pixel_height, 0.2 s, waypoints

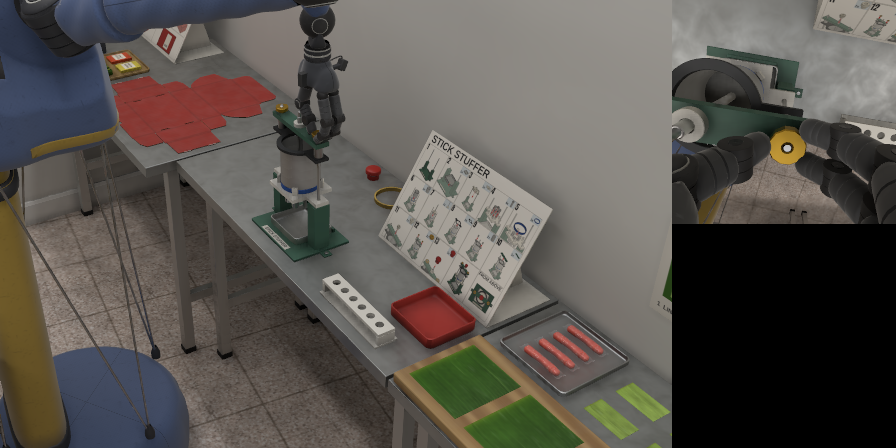R -32 1002 1887, 0 100 -1, 62 -1 -78, 21, tips 0 -22 176, 15 22 177, -15 21 178. Base. Camera 1330, 1 56 83, 100 -1 0

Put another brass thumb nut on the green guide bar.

R317129328500549500485t500512496i500491497m500489497
